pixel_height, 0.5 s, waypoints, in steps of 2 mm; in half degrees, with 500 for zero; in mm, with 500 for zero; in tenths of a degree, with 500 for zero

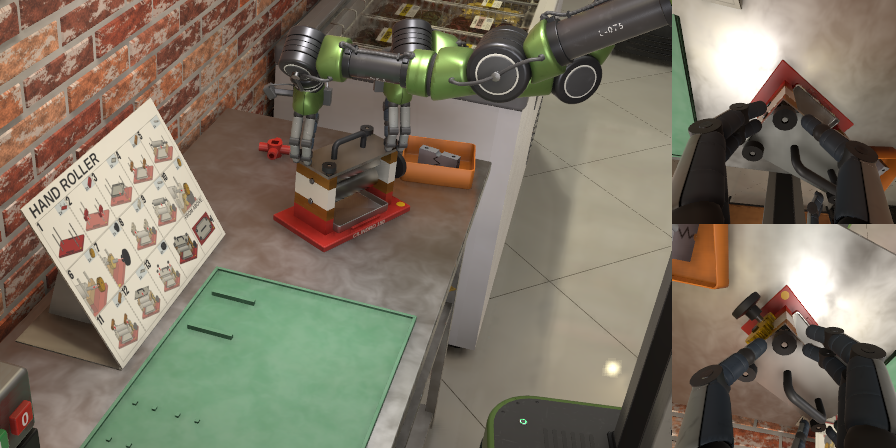R 173 850 1657, 0 100 0, 15 0 -99, 41, tips 0 -28 145, 12 32 146, -12 28 147. L 4 850 1584, 0 100 0, 20 0 98, 40, tips 0 28 145, 12 -27 147, -12 -32 147. Base. Camera 1859, 4 54 84, 100 -7 0

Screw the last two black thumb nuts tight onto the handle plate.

R399126516501500504499t500500500i500495500m500500500 L309135520500500500498t500500500i500500500m500504500 B500500500
